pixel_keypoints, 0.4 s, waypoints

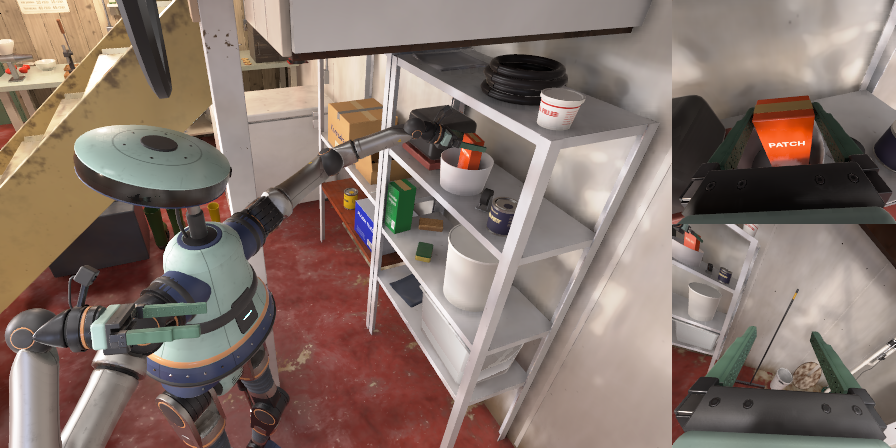R -221 150 652, 98 -4 19, 19 18 -96, 80. L 458 -265 1354, 94 14 31, 18 59 -79, 80. Camera 1938, 1 -81 -59

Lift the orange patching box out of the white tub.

R278650500 L608367501647388501633368501
